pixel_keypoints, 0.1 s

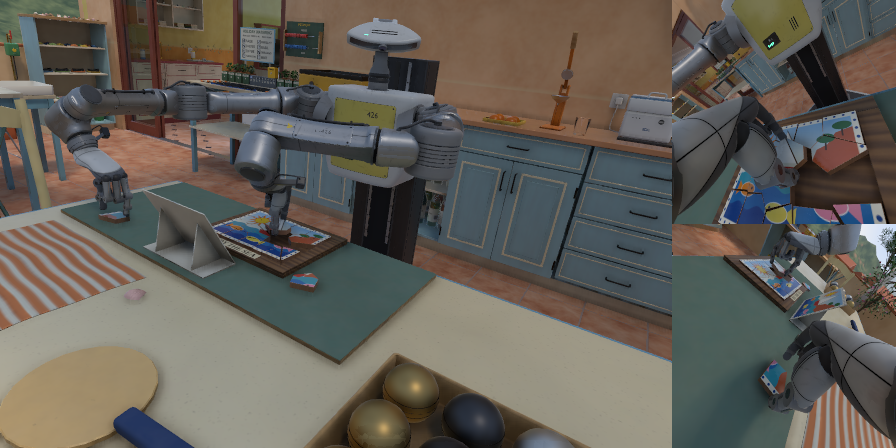R -544 -41 1051, -6 93 36, 88 22 -43, 41, tips 12 11 134, 16 90 136, 7 47 80, -11 43 71. L -133 -4 1020, -6 86 51, -14 50 -85, 33, tips 13 -14 134, 16 -78 136, 7 -48 68, -11 -46 61. Base. Camera 444, 8 -92 -37

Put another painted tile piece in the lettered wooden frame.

R274407502272474504290482501t500500500i500500500m500500500r500500500 L444429501442503507447491495t499491499i501509498m500500501r500501500 B500500500
